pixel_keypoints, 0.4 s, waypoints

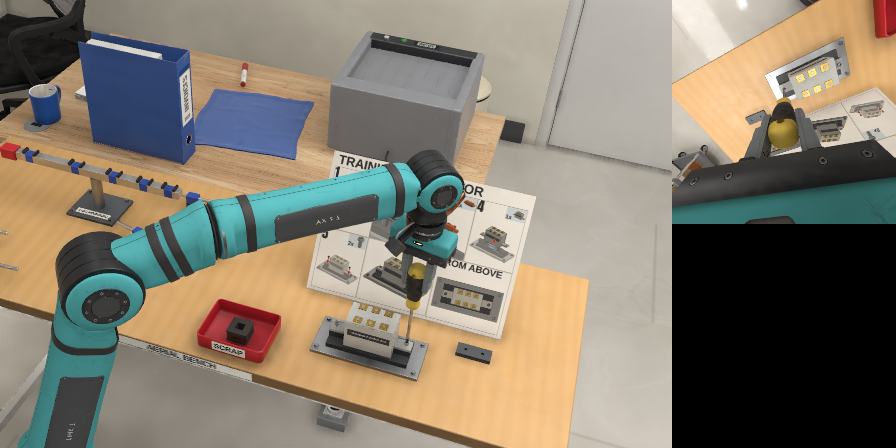R 146 103 1504, -6 77 63, -87 -35 35, 31. Camera 1230, 6 -78 -63

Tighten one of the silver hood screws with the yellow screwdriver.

R586507502579595497577571506
